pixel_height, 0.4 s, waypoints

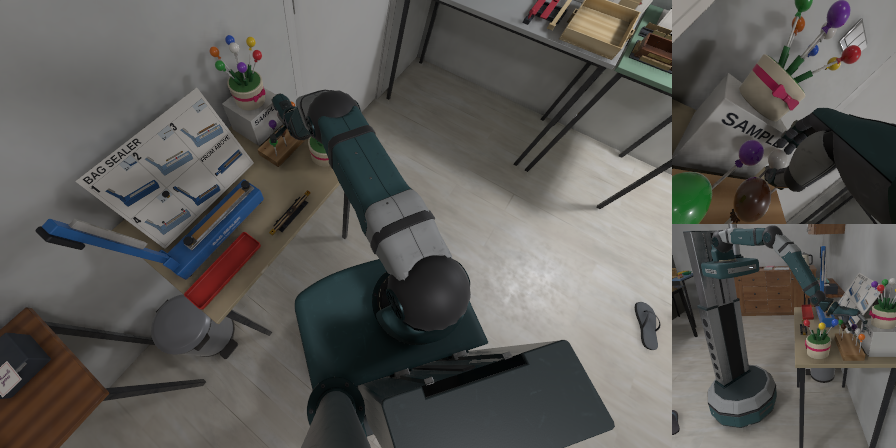R -195 823 810, -19 88 44, -35 -48 80, 35, tips 15 22 124, 22 72 125, 4 72 125. Camera 938, 0 91 42, 100 0 0

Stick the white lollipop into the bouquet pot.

R280113113500500500498t500504500i500498500m500498500
